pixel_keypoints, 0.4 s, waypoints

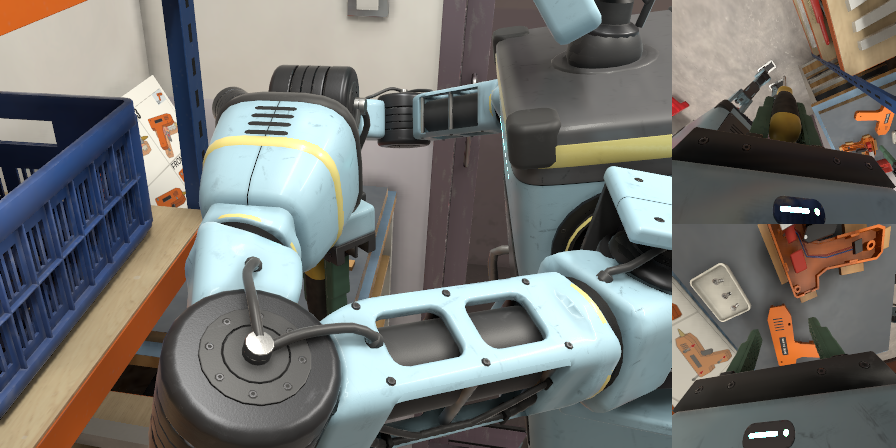R -153 2 1205, 2 87 49, 93 16 -33, 66. L -11 76 712, 4 88 48, -60 -36 71, 29. Base. Camera 1571, 0 -87 -49

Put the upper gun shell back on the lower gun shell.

R386425473373513477414529472 L483453500483602485495614515 B500500500
